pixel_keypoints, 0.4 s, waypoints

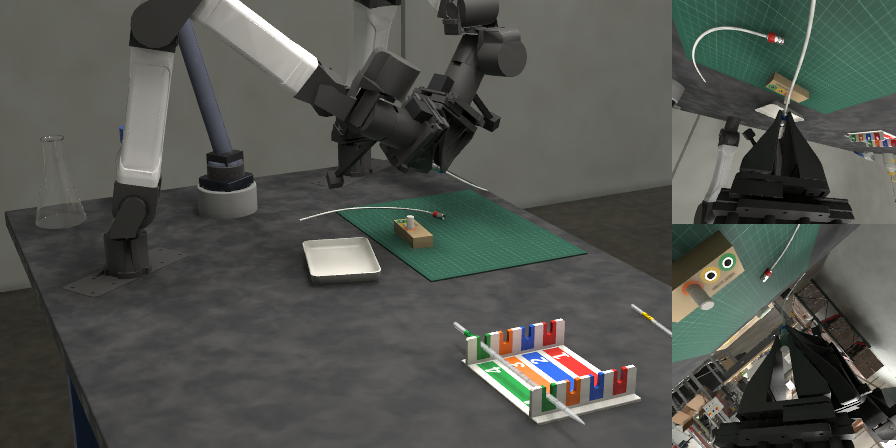R 135 -90 1735, 67 19 72, -40 -72 57, 11. L 168 -94 1763, -43 90 -11, 67 24 -70, 8. Camera 581, -2 -95 -32

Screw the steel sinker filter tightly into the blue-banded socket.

R536381501584421505588397496 L636310500610412501600408498
